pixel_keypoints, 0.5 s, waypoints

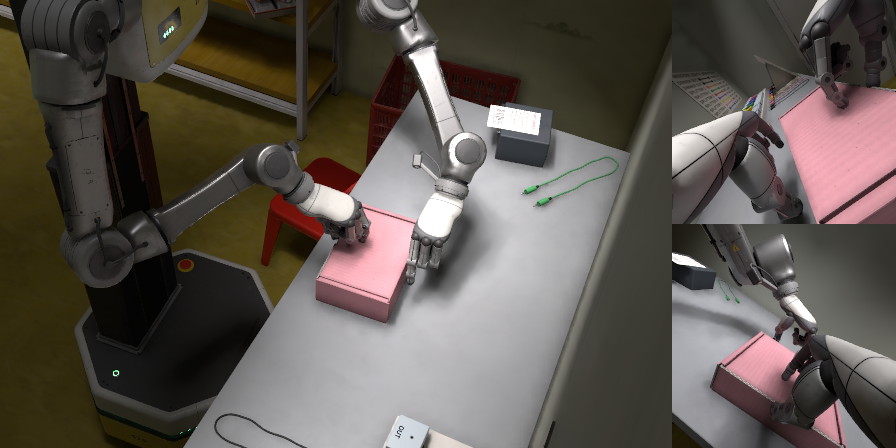R 21 21 1629, 17 62 77, 94 13 -31, 21, tips 15 27 134, 16 80 135, 7 47 75, -11 44 67. L 162 79 1618, -11 81 57, 40 -49 78, 52, tips 11 -4 134, 17 -98 135, 7 -47 80, -11 -44 71. Base. Camera 2152, 3 -67 -74

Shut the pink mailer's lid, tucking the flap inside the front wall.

R503440478505501478520502481t500508499i501493499m500500501r500500502 L604446485598513482589536487t502492500i500512500m500500500r500500500 B500500500
